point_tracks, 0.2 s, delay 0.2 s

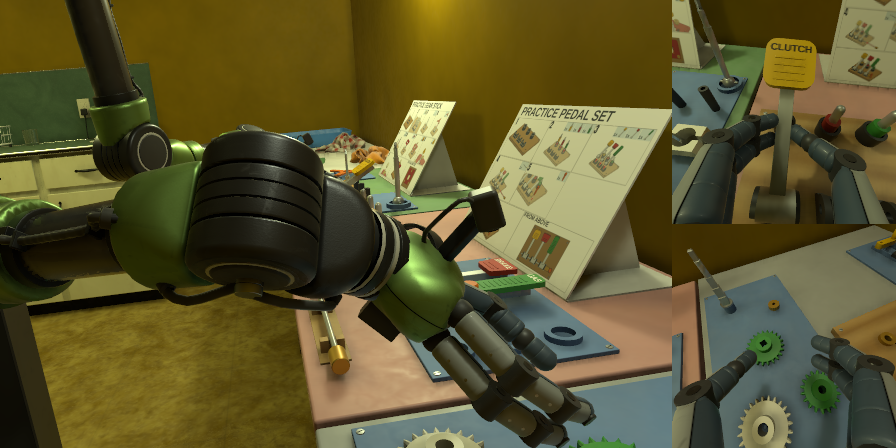R 148 111 362, 80 60 -1, -21 26 -94, 59, tips 0 -39 145, 12 37 146, -12 37 146. L 6 -85 1209, 88 38 28, 19 26 -95, 10, tips 0 13 145, 12 -14 146, -12 -14 146. Base. Camera 325, -8 -96 -25
0: (409.3, 277.6, 0.363)
1: (536.8, 352.6, 0.399)
2: (556.8, 415.8, 0.324)
3: (0.000, -0.039, 0.145)
4: (0.012, 0.037, 0.146)
5: (-0.012, 0.037, 0.146)
10: (291.1, 165.7, 1.175)
11: (338.7, 188.0, 1.195)
12: (336.2, 185.5, 1.224)
13: (0.000, 0.013, 0.145)
14: (0.012, -0.014, 0.146)
15: (-0.012, -0.014, 0.146)
base: (0.000, 0.000, 0.000)

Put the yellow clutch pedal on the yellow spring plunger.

0: (409.3, 277.7, 0.363)
1: (536.9, 352.8, 0.399)
2: (556.8, 415.9, 0.324)
4: (0.012, 0.038, 0.146)
5: (-0.012, 0.038, 0.146)
10: (292.7, 176.5, 1.181)
11: (339.2, 198.6, 1.206)
12: (337.6, 196.8, 1.225)
13: (0.000, -0.002, 0.139)
14: (0.012, -0.001, 0.141)
15: (-0.012, 0.001, 0.140)
